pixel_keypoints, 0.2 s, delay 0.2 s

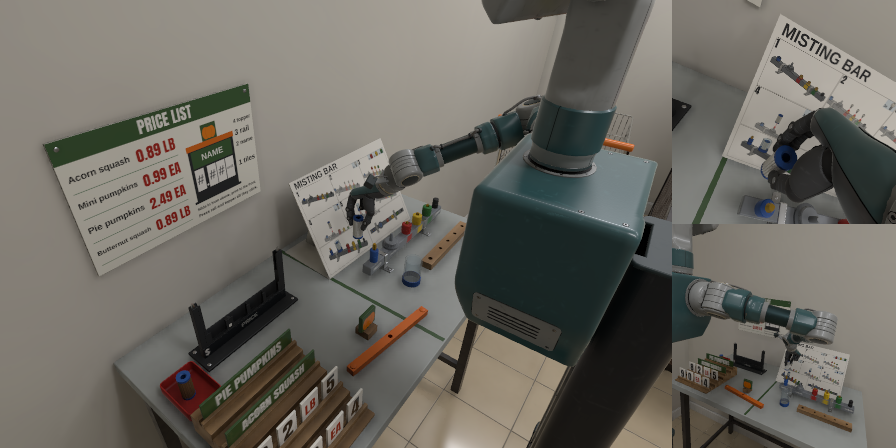R 61 -4 1169, -14 88 45, -67 -42 61, 21, tips 15 26 124, 24 62 126, 7 63 125, -10 42 56, -22 42 51. Base. Camera 833, 0 -82 -57

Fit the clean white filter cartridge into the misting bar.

R558429522549488529546481525t502514497i498491497m500494498r500501499l500500500 B500500500
